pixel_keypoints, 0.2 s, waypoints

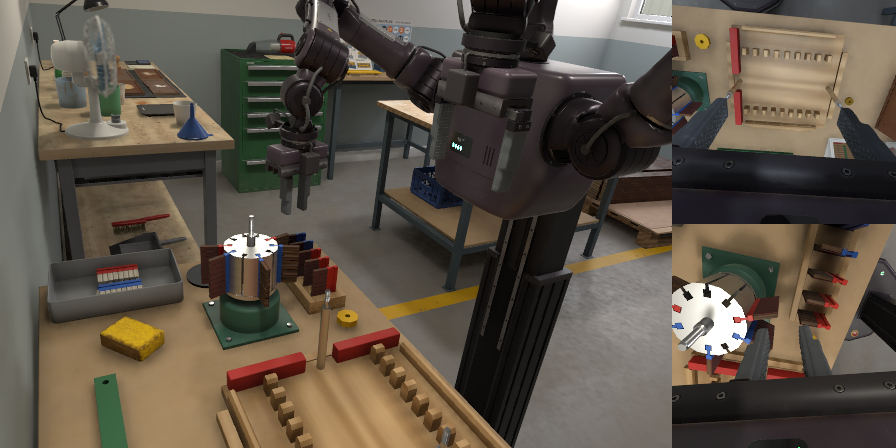R -80 -36 964, -10 90 42, 72 -23 66, 29. L 165 -75 628, -9 90 43, 46 42 -79, 110. Base. Camera 609, 9 -90 -43

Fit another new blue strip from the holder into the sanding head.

R463387528447475535470473519 L651261500668436500599385500 B500500500
